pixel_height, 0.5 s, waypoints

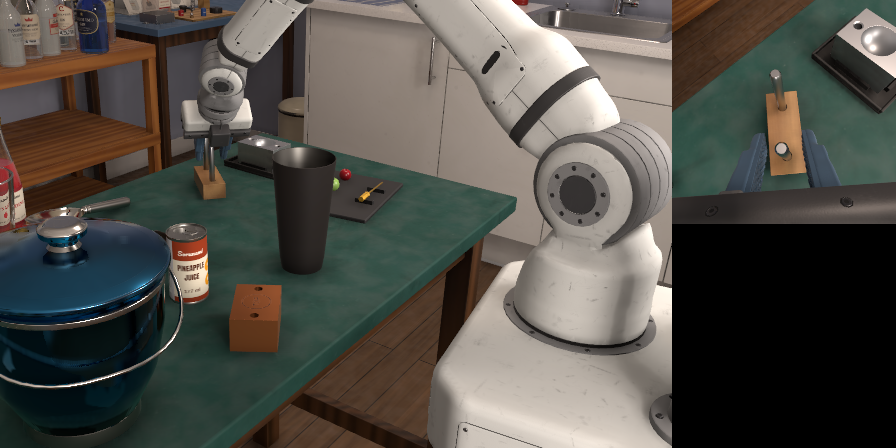R -204 449 1295, -19 80 56, 95 1 31, 32. Base. Camera 530, 2 41 91, 100 -4 0

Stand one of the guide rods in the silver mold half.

R210151081500500500468
